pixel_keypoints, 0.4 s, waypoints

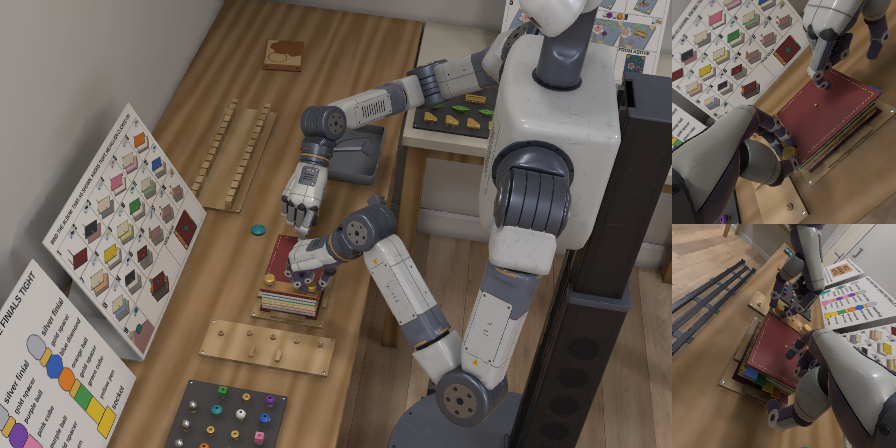R -55 18 1861, -10 85 52, -24 49 -84, 41, tips 15 8 117, 15 86 118, 6 43 74, -10 40 66, -21 39 60. L -47 114 1739, -6 75 66, 93 28 -24, 12, tips 23 -32 124, 25 -62 126, 5 -56 124, -10 -43 56, -22 -42 51. Base. Camera 1325, 6 -75 -66

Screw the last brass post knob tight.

R481394499480464498472484501t500500500i500500500m500500500r500500500l500500500 L478506494489585492461570496t493512500i500489500m501483501r500503505l500503504 B500500500
